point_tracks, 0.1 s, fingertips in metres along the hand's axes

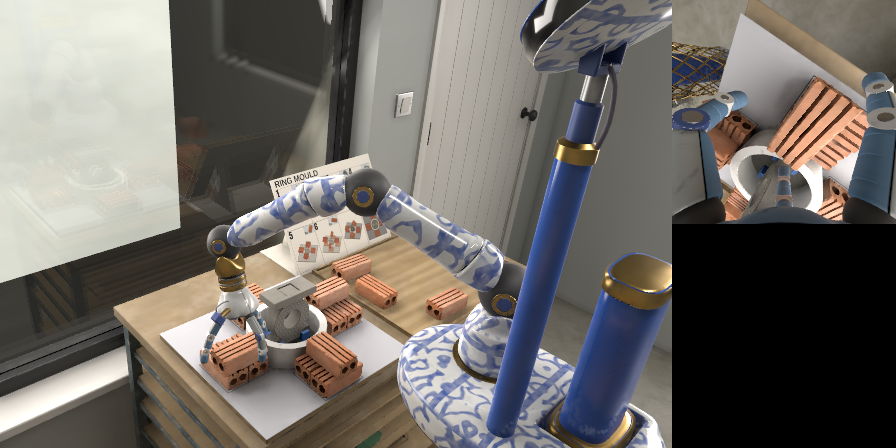R -197 280 1330, 16 96 23, -68 -7 73, 142, tips 0 -54 147, 81 47 141, -81 46 141. Base. Camera 984, 7 -88 -46
0: (235.7, 298.7, 1.302)
1: (267.8, 357.5, 1.271)
2: (226.4, 341.0, 1.390)
3 thumb: (0.000, -0.054, 0.147)
4 index: (0.081, 0.047, 0.141)
5 middle: (-0.081, 0.046, 0.141)
base: (0.000, 0.000, 0.000)

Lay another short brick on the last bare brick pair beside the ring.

0: (235.6, 296.0, 1.300)
1: (267.8, 354.8, 1.268)
2: (226.4, 338.6, 1.387)
5 middle: (-0.082, 0.047, 0.140)
